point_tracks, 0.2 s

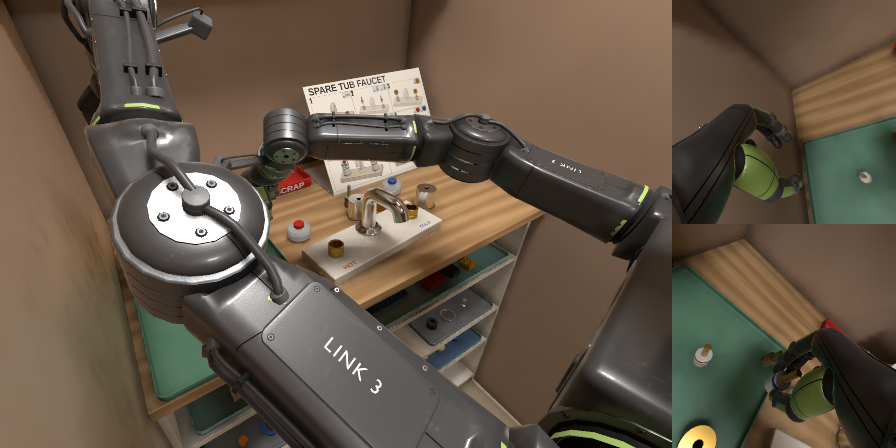R -148 -12 701, 2 82 57, -62 -44 65, 16, tips 15 31 124, 24 62 125, 6 61 125, -10 40 59, -21 40 53. L -288 -107 539, 3 82 57, 76 35 -55, 40, tips 15 -19 125, 24 -74 125, 7 -75 125, -10 -41 65, -21 -39 59. Base. Camera 505, -1 -82 -57
0: (250.8, 161.4, 0.632)
1: (264.7, 221.1, 0.690)
2: (255.9, 213.3, 0.713)
3: (0.015, 0.031, 0.124)
4: (0.024, 0.062, 0.125)
5: (0.006, 0.061, 0.125)
6: (-0.010, 0.040, 0.059)
7: (-0.021, 0.040, 0.053)
10: (115.7, 68.5, 0.471)
11: (155.0, 157.9, 0.523)
12: (136.5, 148.1, 0.556)
13: (0.015, -0.019, 0.125)
14: (0.024, -0.074, 0.125)
15: (0.007, -0.075, 0.125)
16: (-0.010, -0.041, 0.065)
17: (-0.021, -0.039, 0.059)
base: (0.000, 0.000, 0.000)

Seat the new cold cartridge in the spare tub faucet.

0: (276.0, 148.5, 0.649)
1: (285.7, 206.5, 0.710)
2: (280.1, 202.2, 0.724)
3: (0.015, 0.042, 0.120)
4: (0.023, 0.056, 0.123)
5: (0.006, 0.056, 0.122)
6: (-0.010, 0.041, 0.058)
7: (-0.021, 0.041, 0.052)
10: (117.0, 68.0, 0.472)
11: (156.0, 157.4, 0.524)
12: (137.5, 147.6, 0.557)
17: (-0.021, -0.039, 0.060)
